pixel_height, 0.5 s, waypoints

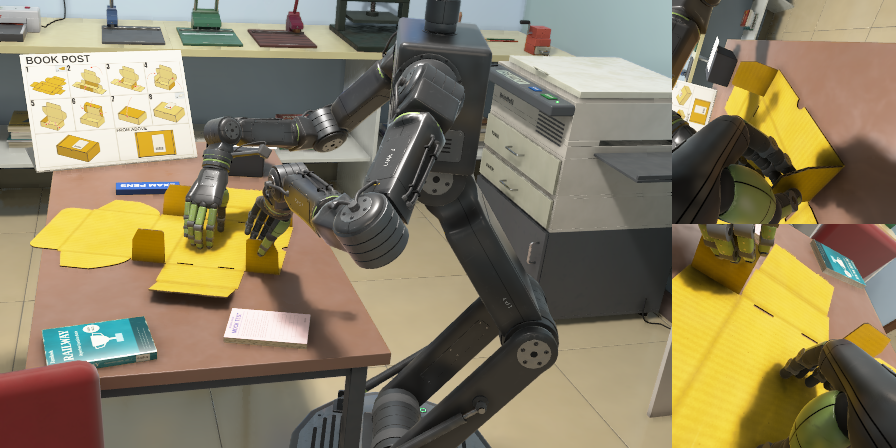R -207 745 1586, 3 100 0, -21 0 -98, 76, tips 15 6 126, 21 92 127, 3 103 125, -13 98 122, -28 98 106. L -91 703 1447, -38 92 4, -11 0 -99, 7, tips 15 -36 124, 21 -58 125, 4 -58 125, -12 -56 122, -28 -57 109. Base. Camera 762, 3 40 91, 100 -8 0

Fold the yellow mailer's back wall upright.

R215239000502500498499t500497500i500502500m501493501r500499500l500501500 L250241068499500495493t500488497i500507498m500507498r500505500l500506500 B500500500
